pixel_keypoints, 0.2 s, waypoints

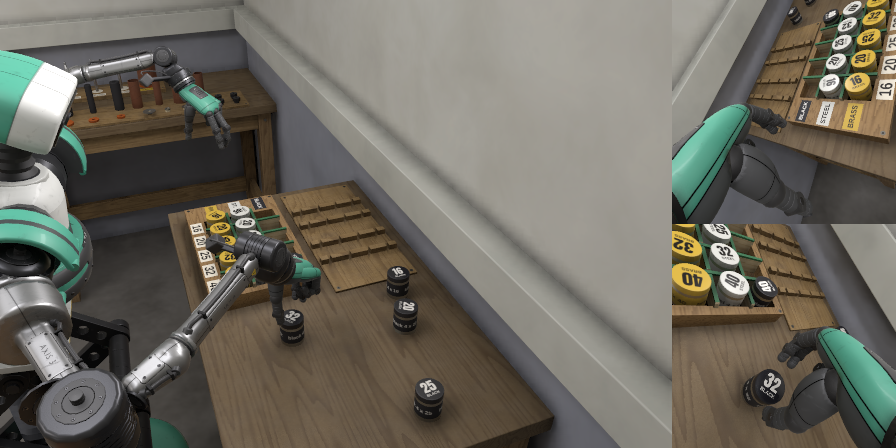R -85 153 1063, 0 85 53, 42 -48 77, 57, tips 15 11 124, 24 83 125, 7 82 125, -10 41 66, -21 39 60. L -337 -218 1473, -1 85 53, -91 -22 35, 93, tips 15 7 124, 24 -101 126, 7 -101 125, -10 -40 66, -21 -39 60. Base. Camera 1642, -1 -84 -54

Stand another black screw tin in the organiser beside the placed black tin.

R453552509445646511464613506t500503500i500497500m500497500l500500500 L364306500t500500500i500500500m500499499r500500500l500500500 B500500500
